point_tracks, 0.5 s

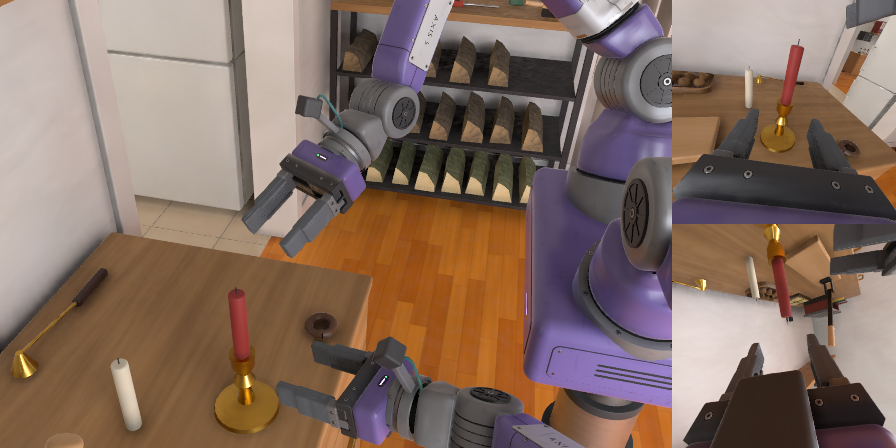R -77 10 803, -63 73 -27, 71 40 -57, 60. L -36 179 789, -85 -14 51, 51 -48 71, 65. Camera 726, 2 -82 -57
0: (333.7, 161.9, 0.836)
1: (250.4, 217.7, 0.826)
2: (293.7, 244.7, 0.780)
10: (394.9, 400.1, 0.728)
11: (323.5, 350.3, 0.819)
12: (285.1, 396.2, 0.759)

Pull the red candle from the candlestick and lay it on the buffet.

0: (330.0, 173.2, 0.825)
1: (246.3, 231.0, 0.817)
2: (289.9, 259.6, 0.772)
10: (385.0, 400.2, 0.752)
11: (314.7, 354.5, 0.843)
12: (278.7, 400.4, 0.781)
